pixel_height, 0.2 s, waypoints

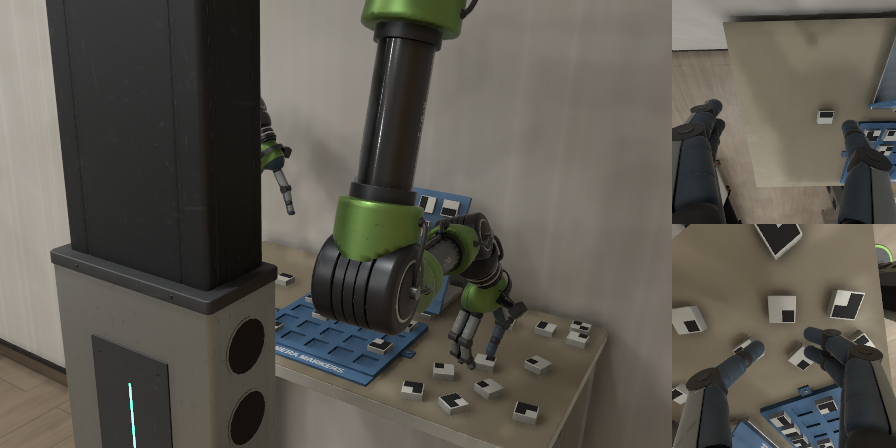R 262 570 1014, -1 100 0, -81 0 -59, 43, tips 0 -31 145, 12 30 147, -12 30 146. L -152 473 1550, 0 100 -1, 78 0 -63, 126, tips 0 75 145, 12 -74 147, -12 -74 147. Base. Camera 632, 1 32 95, 100 -3 0

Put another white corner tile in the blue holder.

R491367047499509499501t500500500i500500500m500500500 L267202158 B501500500
